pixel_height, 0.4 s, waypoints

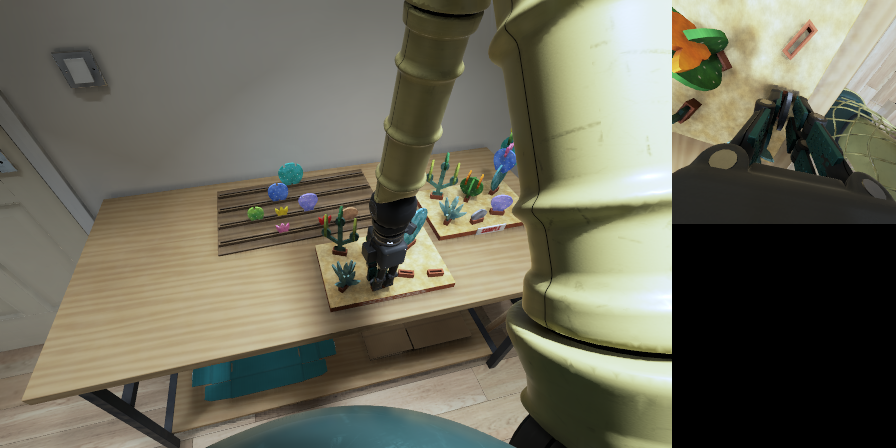R 104 637 452, -1 100 1, 36 1 -93, 18. Base. Camera 701, 0 71 70, 100 0 0

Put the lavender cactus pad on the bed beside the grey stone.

R381260124500500500500 B500500500
